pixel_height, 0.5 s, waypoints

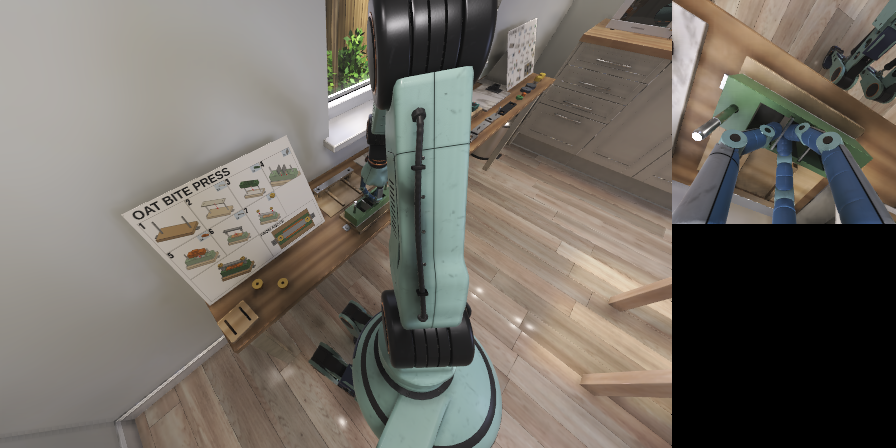R 129 566 530, 5 100 1, -72 4 -69, 1, tips 0 -11 147, 6 4 146, -6 4 146. Base. Camera 628, 0 81 59, 100 0 0

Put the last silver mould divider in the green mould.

R373194074500500500518t500488501i511506501m489506501
